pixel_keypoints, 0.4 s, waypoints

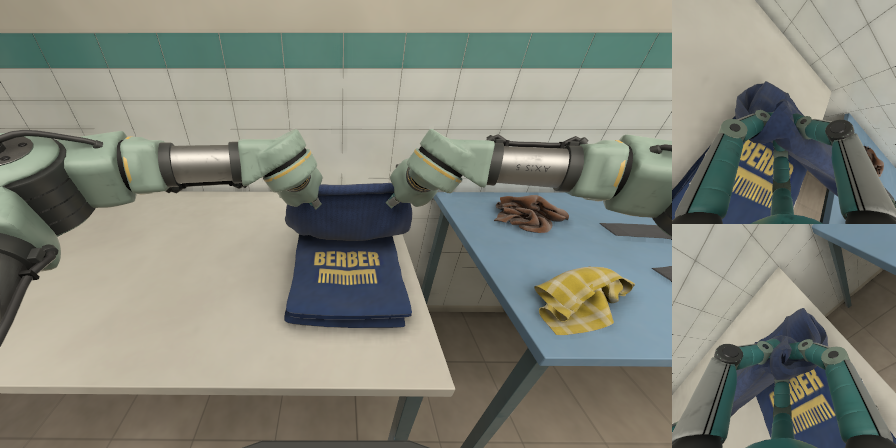R 154 -74 621, 1 7 100, 25 97 -7, 6, tips 0 -12 144, 6 6 141, -13 4 145. L -72 -74 625, 1 7 100, 27 -96 7, 7, tips 0 14 145, 11 -2 144, -5 -8 142. Base. Head 0 33. Camera 521, 0 -83 -55

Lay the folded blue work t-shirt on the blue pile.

R585532429566534443570556433t500517490i484488487m526489482 L455531428466533442462556432t500480488i475510483m516514486 B500500500 E500501
